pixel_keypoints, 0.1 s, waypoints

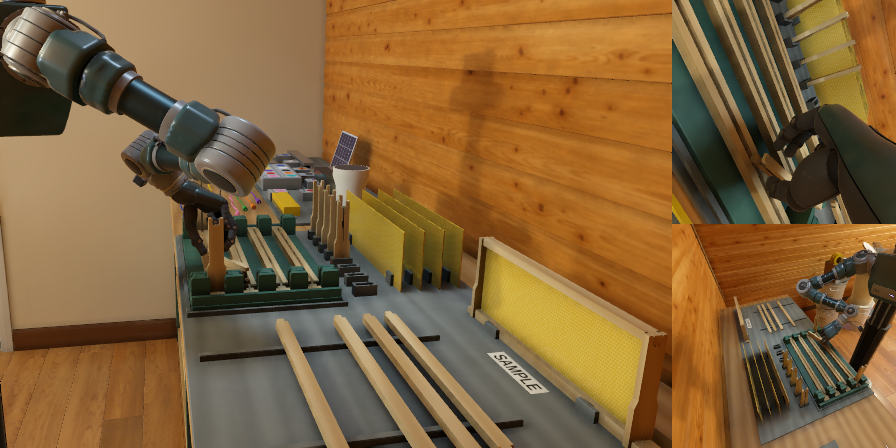R -247 46 1284, 21 98 -6, 79 -13 59, 29, tips 15 25 124, 24 69 125, 6 70 125, -10 40 66, -22 39 60. Base. Camera 1323, 3 -97 -25

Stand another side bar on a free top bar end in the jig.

R367459497367549496392543499t500500500i500500500m500500500r500500500l500500500 B500500500
